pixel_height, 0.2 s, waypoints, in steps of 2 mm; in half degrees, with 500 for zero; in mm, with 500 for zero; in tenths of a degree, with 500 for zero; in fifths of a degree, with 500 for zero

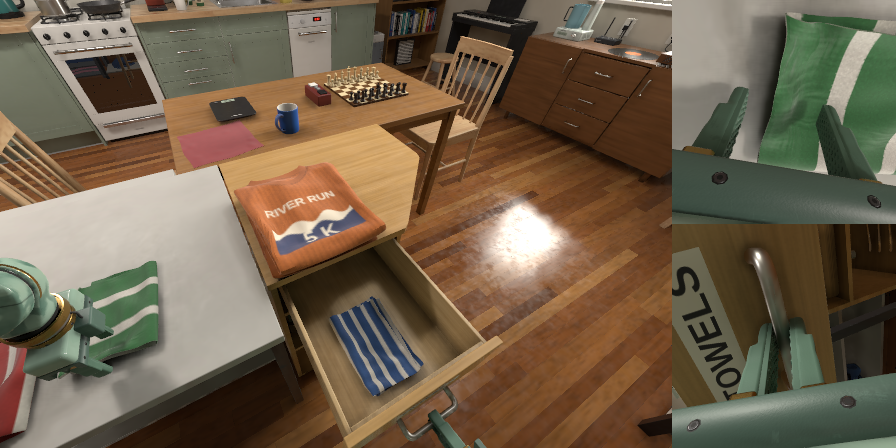R 195 650 94, -42 36 84, 17 93 -31, 12. L -403 491 171, -4 100 7, -44 -8 90, 58. Base. Head 0 46. Camera 1285, 0 72 70, 100 0 0

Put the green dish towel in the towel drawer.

R434419318500500500494 L102350396500500500500
